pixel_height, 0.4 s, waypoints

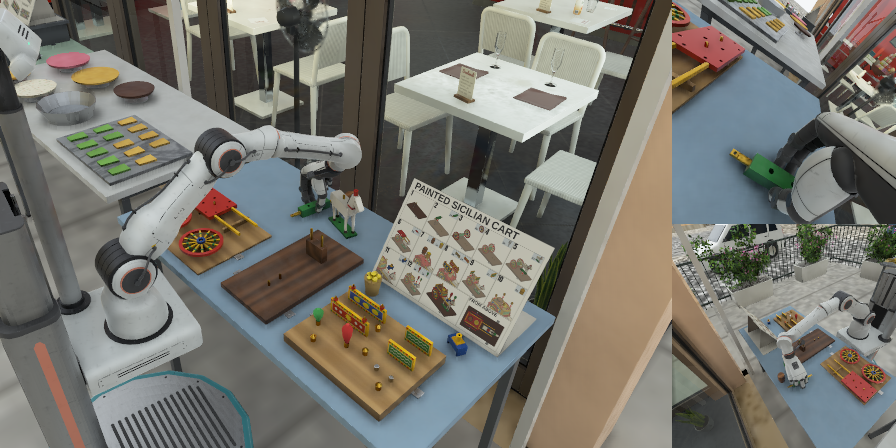R -37 1041 1546, 0 100 1, -57 0 83, 23, tips 21 44 176, 34 87 179, 9 88 178, -14 57 92, -30 56 83. Base. Camera 1048, 2 59 81, 100 -3 0

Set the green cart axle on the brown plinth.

R313198029500500500484t504532489i497483494m499486494r500501494l501501495
